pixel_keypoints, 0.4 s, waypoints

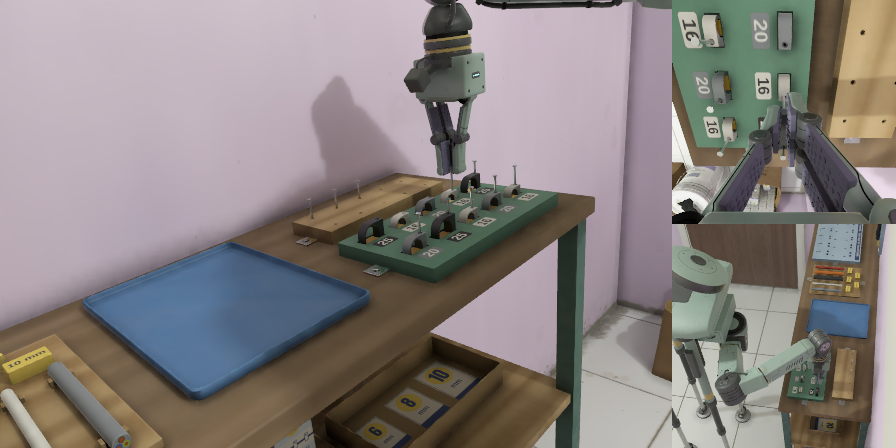R 171 -91 781, 13 94 33, -69 -16 71, 5. Base. Camera 268, -13 -93 -33

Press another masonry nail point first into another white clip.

R611294506622420508611418504 B500500500
